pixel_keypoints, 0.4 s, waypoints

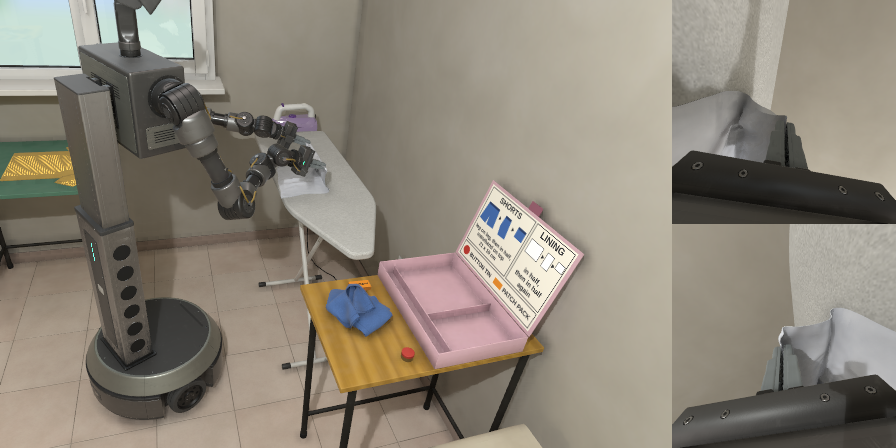R -57 -238 1981, 76 11 64, -39 86 31, 2. L -129 -361 2167, 87 26 43, 44 -81 -40, 2. Base. Camera 1049, 9 -84 -53

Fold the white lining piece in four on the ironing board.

R450401494475412495474415493 L437363494461377496460380494 B500500500
